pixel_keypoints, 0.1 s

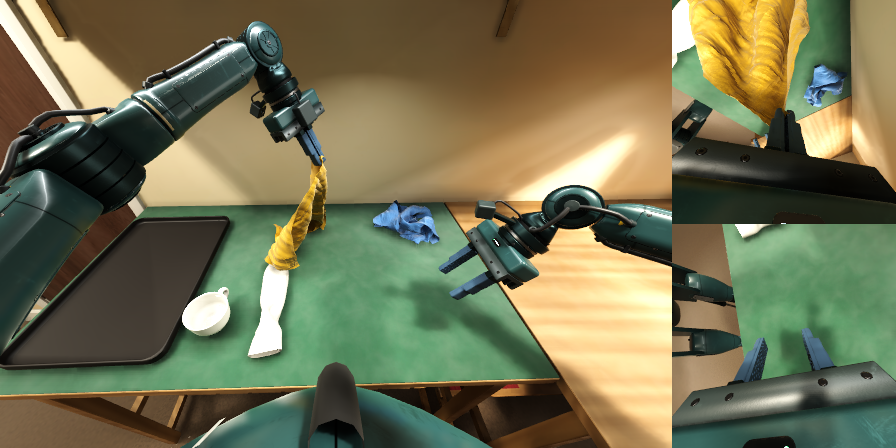R 226 109 448, -57 63 52, 0 -64 77, 50. L -39 -143 504, 42 69 58, 60 -70 39, 2. Base. Head 0 40. Camera 1312, 0 -77 -64

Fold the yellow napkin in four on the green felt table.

R674528500622605500608561500 L457295434492381440488387441 B500500500
